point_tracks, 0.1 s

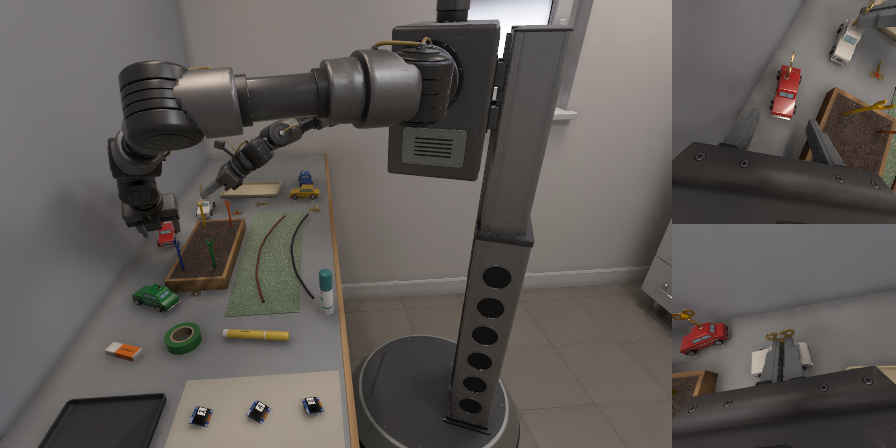R -399 -94 1173, -81 56 18, -13 -47 87, 5. L -436 13 959, -16 47 87, 95 -18 27, 64. Base. Camera 520, -3 -88 -48
0: (234.0, 169.1, 1.152)
1: (203.4, 193.8, 1.162)
2: (204.8, 190.6, 1.184)
10: (147.5, 203.7, 0.855)
11: (178.1, 225.3, 0.970)
12: (142.1, 231.4, 0.948)
base: (0.000, 0.000, 0.000)

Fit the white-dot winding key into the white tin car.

0: (233.6, 168.0, 1.150)
1: (203.3, 192.7, 1.163)
2: (204.4, 190.0, 1.181)
10: (147.4, 203.7, 0.855)
11: (178.1, 225.3, 0.970)
12: (142.1, 231.4, 0.948)
